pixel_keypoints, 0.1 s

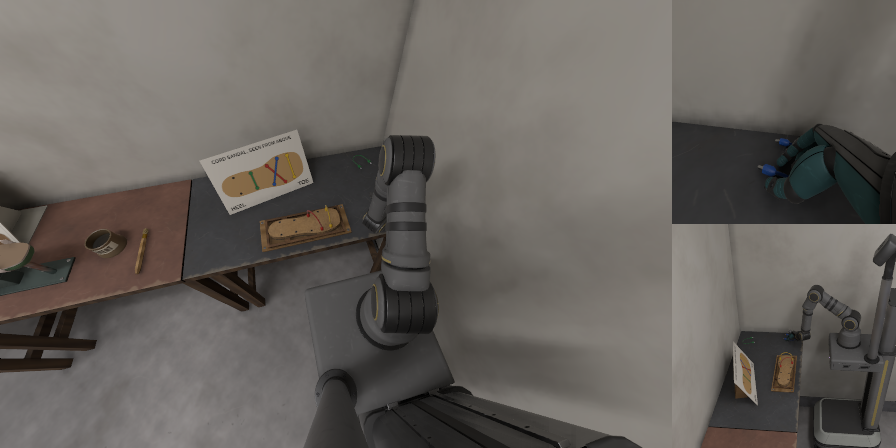R 216 -75 892, -7 -24 97, 100 -8 5, 10, tips 13 23 104, 13 55 105, 5 37 62. Base. Camera 741, 0 -51 -86

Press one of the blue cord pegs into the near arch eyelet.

R563479505549471504556470504t500499500i499500500m500500500
